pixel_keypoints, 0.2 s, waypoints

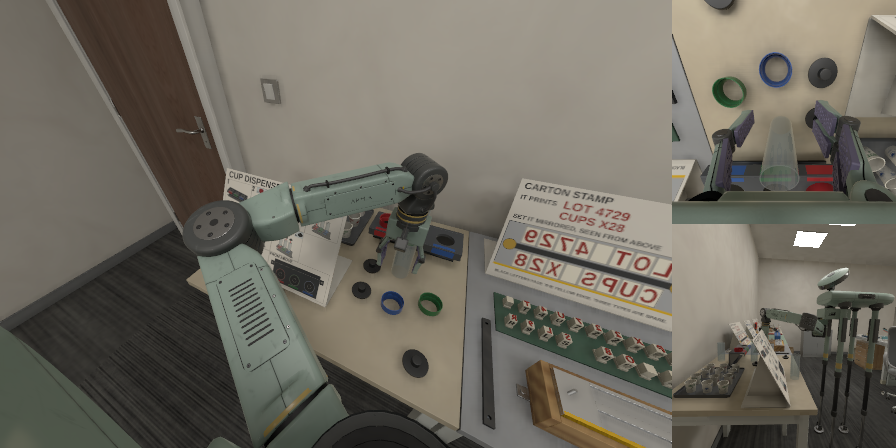R 162 98 581, 0 77 64, -90 -29 34, 76. Base. Head 26 39. Camera 570, 0 -78 -63

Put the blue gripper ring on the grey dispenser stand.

R570534496580594493543573496 B500500500 E500500
